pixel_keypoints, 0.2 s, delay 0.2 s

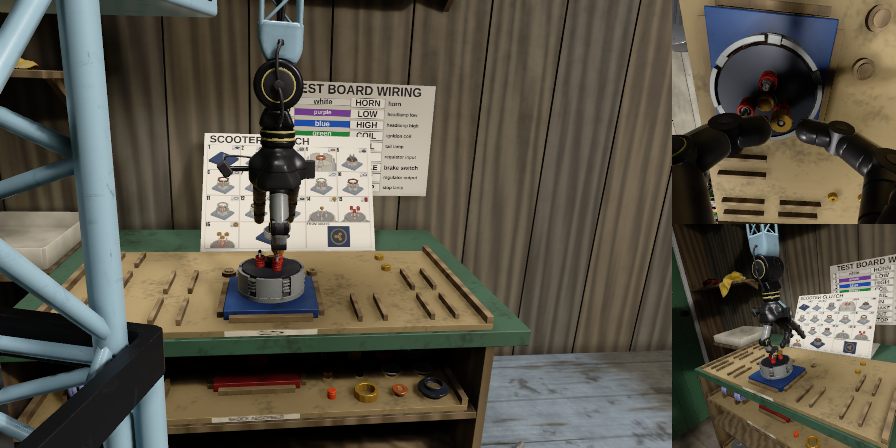R -107 35 902, -4 96 28, -16 -29 94, 20, tips 0 -23 158, 30 124 157, 0 20 160, -30 125 157. Camera 405, 4 -96 -28

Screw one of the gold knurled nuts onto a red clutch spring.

R441430499451530510430524488t500500500i500500501m500499500
